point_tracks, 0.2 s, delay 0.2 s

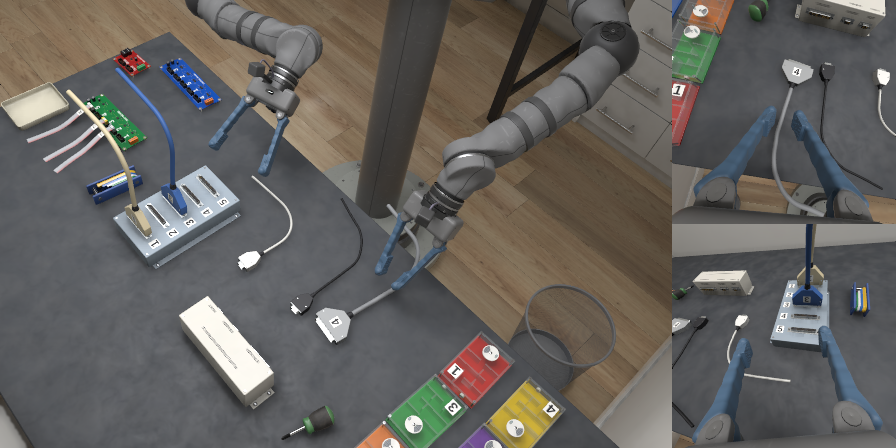R -193 -137 1274, -48 88 -1, -85 -46 24, 105. L 103 95 1172, -50 79 37, -70 -61 37, 26. Camera 1073, 8 -57 -82
0: (267.7, 103.0, 1.275)
1: (264.7, 169.0, 1.259)
2: (213.9, 141.7, 1.289)
10: (426.0, 223.3, 1.128)
11: (381.4, 266.2, 1.181)
12: (399.6, 282.2, 1.164)

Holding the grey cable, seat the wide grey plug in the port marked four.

0: (267.7, 103.1, 1.275)
1: (264.7, 169.0, 1.258)
2: (213.9, 141.7, 1.289)
10: (421.6, 230.0, 1.140)
11: (377.8, 272.6, 1.192)
12: (395.9, 288.3, 1.175)
